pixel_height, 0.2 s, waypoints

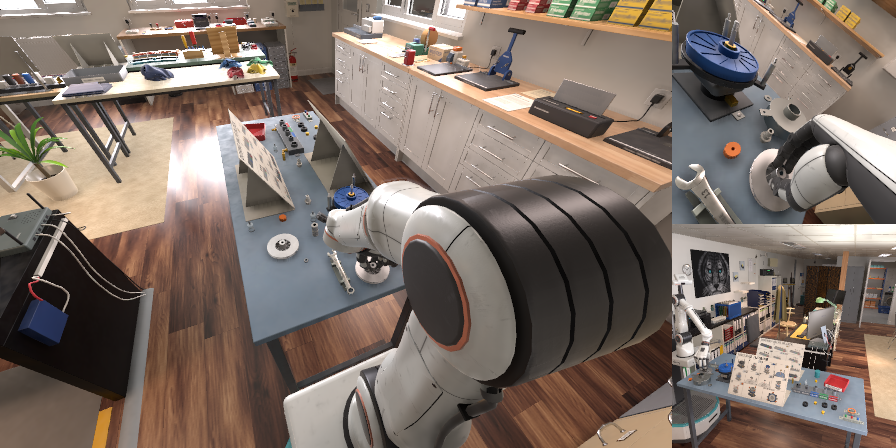R 113 658 485, 0 100 0, 79 0 61, 16, tips 22 49 176, 34 85 178, 9 87 178, -15 61 79, -31 59 72. Base. Head -22 45. Camera 689, 0 71 71, 100 0 0

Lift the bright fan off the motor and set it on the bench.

R371263030500500500508t500495500i500503500m500503500r501500500l499500500
